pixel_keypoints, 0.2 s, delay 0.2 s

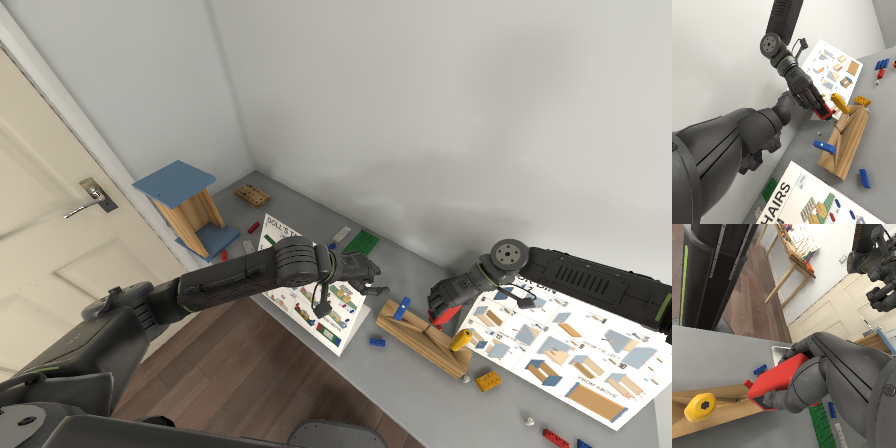R 273 214 601, 0 68 74, -97 17 -16, 36, tips 14 14 105, 17 62 106, 3 62 106, -11 62 102, -23 56 92. L 59 138 542, 19 61 77, -90 42 -11, 0, tips 62 -73 57, 18 -35 54, 4 -52 63, -8 -31 49, -17 -31 46. Base. Camera 1600, 0 -68 -73

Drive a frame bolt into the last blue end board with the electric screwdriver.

R630587480617620481603626484t501542483i500475492m501485496r501494499l500500500 L518550500t500500500i500500500m500499499r500500500l500500500 B500500500
